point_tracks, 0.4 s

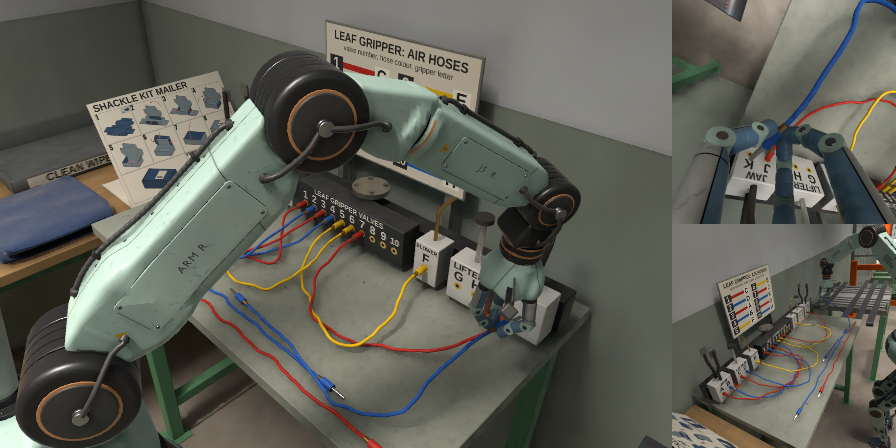R 250 157 873, -7 78 62, -66 -50 56, 5, tips 0 -17 146, 3 5 144, -8 5 143. Base. Camera 752, 0 -84 -54
0: (513.1, 266.5, 0.799)
1: (499.4, 327.0, 0.866)
2: (486.4, 317.5, 0.880)
3: (0.000, -0.017, 0.146)
4: (0.003, 0.005, 0.144)
5: (-0.008, 0.005, 0.143)
base: (0.000, 0.000, 0.000)

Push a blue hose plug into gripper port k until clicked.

0: (525.0, 288.0, 0.874)
1: (510.4, 340.7, 0.944)
2: (495.5, 332.0, 0.956)
3: (0.000, 0.003, 0.135)
4: (-0.017, -0.010, 0.127)
5: (0.011, -0.006, 0.130)
